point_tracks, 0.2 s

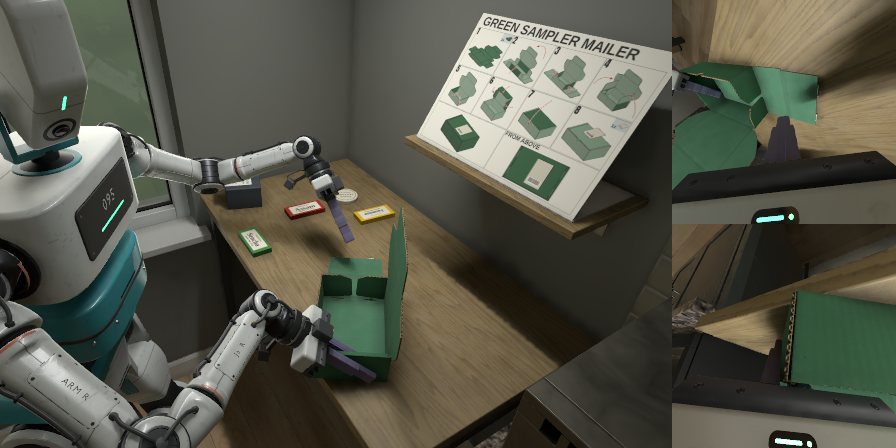R 64 297 900, 79 54 30, 7 -57 82, 9. L 32 35 1164, 42 91 -3, 8 0 100, 0. Base. Camera 775, 2 -83 -56
0: (319.4, 343.5, 0.864)
1: (367.0, 376.9, 0.888)
2: (367.2, 364.8, 0.912)
10: (328.2, 194.7, 1.169)
11: (347.7, 236.4, 1.174)
12: (347.2, 236.7, 1.155)
base: (0.000, 0.000, 0.000)

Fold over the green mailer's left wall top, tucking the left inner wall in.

0: (319.4, 343.5, 0.864)
1: (367.0, 376.0, 0.890)
2: (367.2, 365.5, 0.910)
10: (334.6, 188.1, 1.217)
11: (349.2, 229.8, 1.204)
12: (349.0, 228.5, 1.184)
